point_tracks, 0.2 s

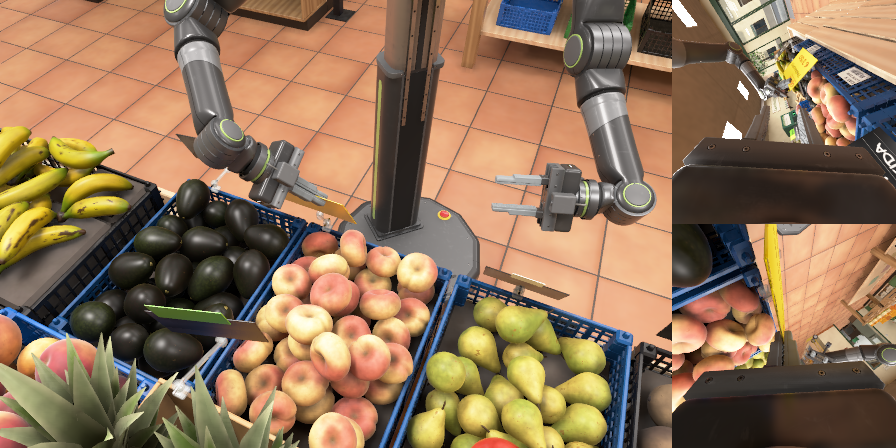R -32 -47 905, 75 40 53, 37 -91 17, 1. L 291 -53 866, -98 -8 16, -2 94 34, 40. Camera 880, -2 -66 -75
0: (264.1, 167.4, 0.842)
1: (315.6, 202.4, 0.903)
2: (319.9, 192.2, 0.907)
10: (571.8, 197.6, 0.847)
11: (497.4, 208.8, 0.876)
12: (502.0, 176.3, 0.856)

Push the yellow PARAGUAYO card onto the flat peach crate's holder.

0: (263.9, 168.2, 0.843)
1: (313.0, 209.0, 0.902)
2: (321.9, 187.6, 0.910)
10: (571.8, 197.8, 0.847)
11: (497.4, 208.9, 0.876)
12: (502.0, 176.4, 0.856)
